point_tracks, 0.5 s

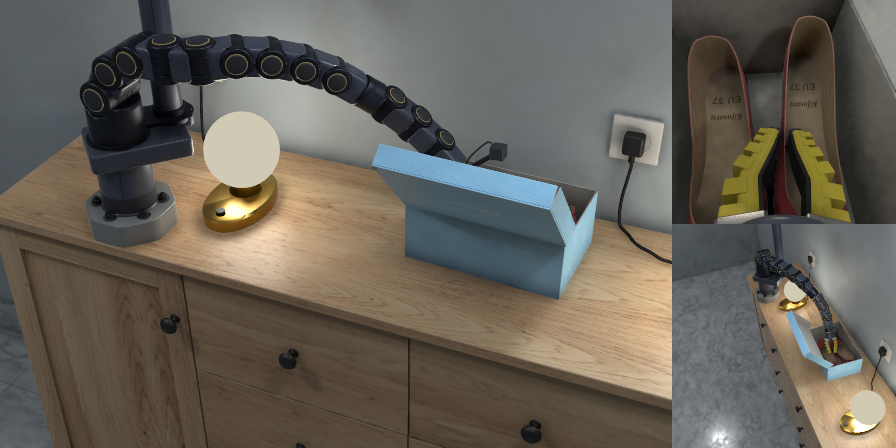R 283 1 1729, 63 77 -5, -63 47 -62, 3. Camera 1052, -3 -82 -57
0: (456.1, 169.6, 1.735)
1: (504.5, 220.7, 1.737)
2: (497.5, 227.0, 1.722)

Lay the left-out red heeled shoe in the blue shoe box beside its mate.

0: (455.1, 179.6, 1.746)
1: (505.4, 228.5, 1.751)
2: (493.7, 239.0, 1.728)
